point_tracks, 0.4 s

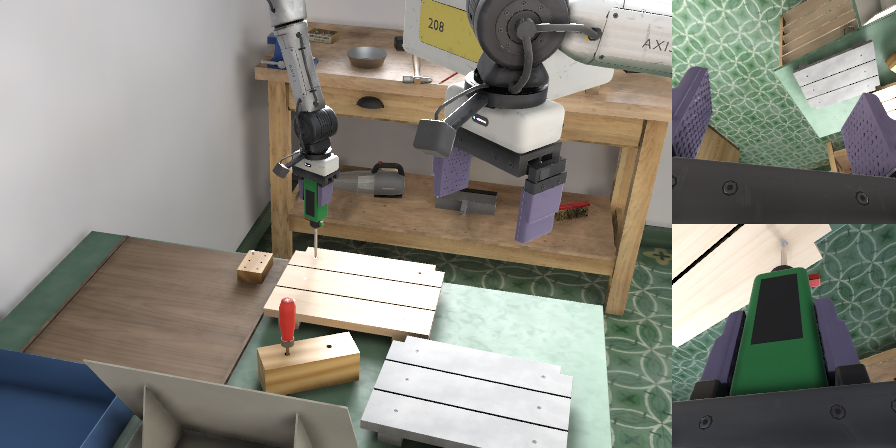R -46 -65 1879, -1 87 49, -79 -31 53, 42. L 143 -21 757, -2 87 50, -60 -41 69, 94. Base. Camera 1088, 2 -87 -50
0: (314.7, 146.1, 1.820)
1: (325.3, 198.4, 1.863)
2: (304.1, 190.5, 1.896)
10: (506.2, 74.8, 0.697)
11: (447.4, 176.9, 0.796)
12: (538.0, 225.5, 0.717)
base: (0.000, 0.000, 0.000)

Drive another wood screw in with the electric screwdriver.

0: (311.4, 134.5, 1.805)
1: (320.0, 186.8, 1.851)
2: (302.5, 179.9, 1.879)
10: (506.8, 74.6, 0.696)
11: (447.9, 176.9, 0.795)
12: (538.7, 225.3, 0.717)
